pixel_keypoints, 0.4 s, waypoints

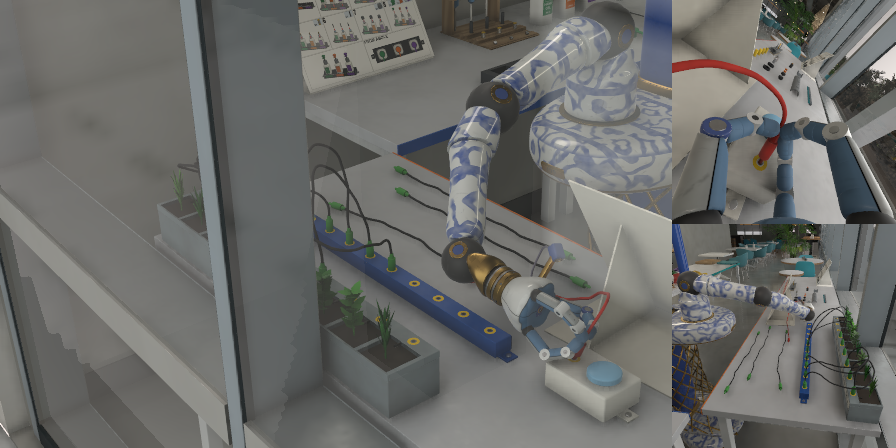R 373 172 1605, 65 45 -61, -75 25 -62, 3, tips 0 -14 133, 2 2 134, -9 7 132. Base. Camera 1013, -5 -88 -47

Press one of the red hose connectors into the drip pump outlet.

R679612504743666503736674506t500509495i487492489m508494493 B500500500
